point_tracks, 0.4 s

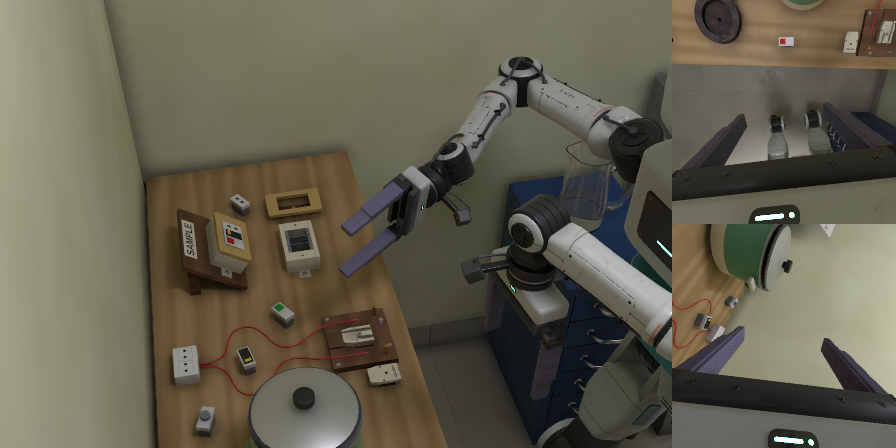R 22 42 1438, -73 57 -38, 2 -53 -85, 128. L 264 193 1267, 2 75 66, -35 -61 71, 128. Camera 1259, -2 -75 -66
0: (398.7, 207.2, 1.484)
1: (346.8, 269.4, 1.501)
2: (350.2, 224.7, 1.376)
10: (524.6, 297.8, 1.188)
11: (490.3, 319.3, 1.320)
12: (540.7, 392.1, 1.215)

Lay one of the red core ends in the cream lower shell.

0: (406.3, 233.9, 1.486)
1: (369.9, 303.9, 1.516)
2: (343.3, 257.7, 1.405)
10: (524.7, 297.2, 1.188)
11: (490.3, 318.7, 1.319)
12: (540.7, 391.5, 1.215)
